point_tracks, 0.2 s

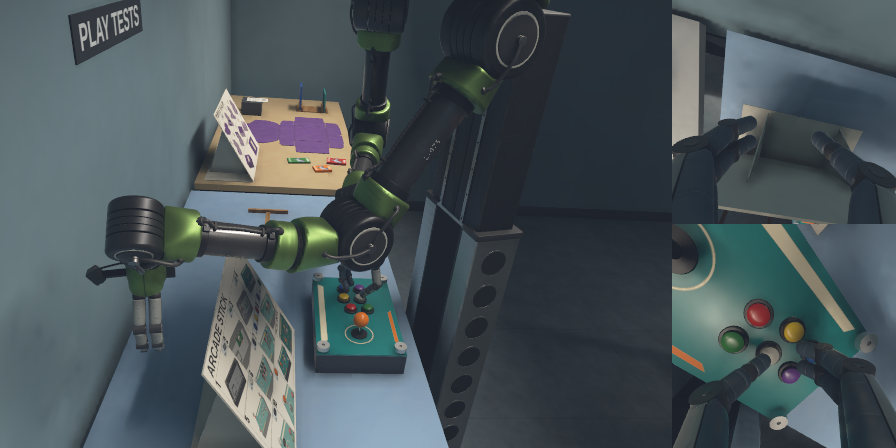R 51 159 1289, -22 82 53, -80 -47 38, 28, tips 0 -23 146, 12 22 147, -12 21 147. L -303 172 850, -9 88 46, -23 -47 85, 59, tips 0 39 145, 12 -38 146, -12 -37 146. Base. Camera 820, 8 -88 -46
0: (367.5, 248.6, 1.225)
1: (363.0, 291.2, 1.280)
2: (347.6, 281.5, 1.298)
3: (0.000, -0.023, 0.146)
4: (0.012, 0.022, 0.147)
5: (-0.012, 0.021, 0.147)
10: (145.7, 265.5, 0.795)
11: (153.7, 311.8, 0.884)
12: (149.9, 342.7, 0.816)
13: (0.000, 0.039, 0.145)
14: (0.012, -0.038, 0.146)
15: (-0.012, -0.037, 0.146)
base: (0.000, 0.000, 0.000)

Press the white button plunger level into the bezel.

0: (367.8, 245.8, 1.221)
1: (366.6, 290.7, 1.273)
2: (344.6, 276.8, 1.299)
3: (0.000, -0.039, 0.145)
4: (0.012, 0.034, 0.147)
5: (-0.012, 0.034, 0.147)
10: (145.6, 265.5, 0.795)
11: (153.6, 311.6, 0.885)
12: (149.8, 342.8, 0.816)
15: (-0.012, -0.038, 0.146)
